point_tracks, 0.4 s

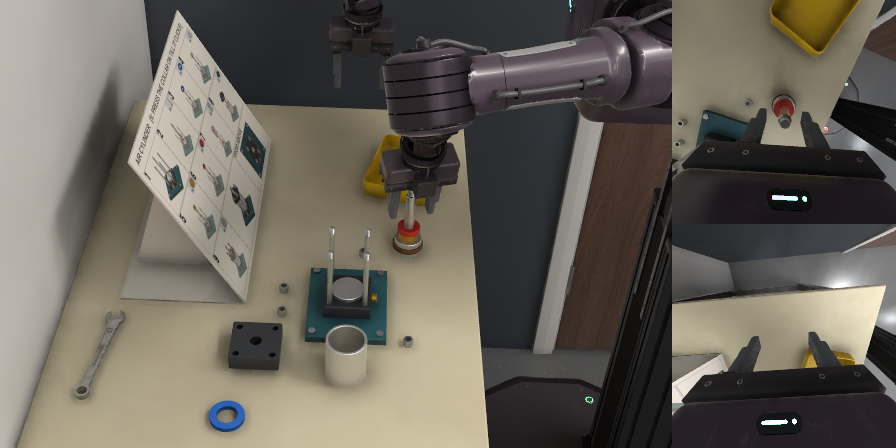R 44 -260 1922, -2 76 65, 100 4 -2, 69. L 118 -27 1656, -6 60 80, 98 -13 18, 49. Base. Camera 1995, 2 -76 -65
0: (361.5, 21.3, 1.845)
1: (334.5, 78.9, 1.923)
2: (383.8, 80.9, 1.921)
10: (420.1, 156.0, 1.560)
11: (431.6, 203.2, 1.662)
12: (389.0, 208.9, 1.650)
base: (0.000, 0.000, 0.000)

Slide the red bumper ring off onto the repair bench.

0: (361.5, 21.2, 1.845)
1: (334.5, 78.8, 1.923)
2: (383.8, 80.8, 1.921)
10: (428.1, 185.4, 1.542)
11: (433.8, 211.9, 1.660)
12: (391.2, 217.7, 1.647)
